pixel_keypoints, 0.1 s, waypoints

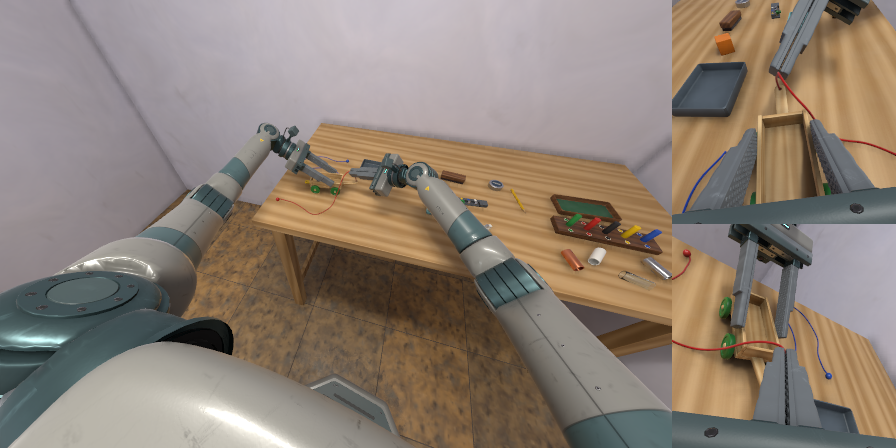R 64 -183 823, -67 -21 71, 44 -89 15, 1. L -17 -176 861, 83 45 32, -15 74 -66, 59. Camera 589, 0 -66 -75

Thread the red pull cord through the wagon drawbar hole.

R545426502517426504518421502 L467403499493436504496420495
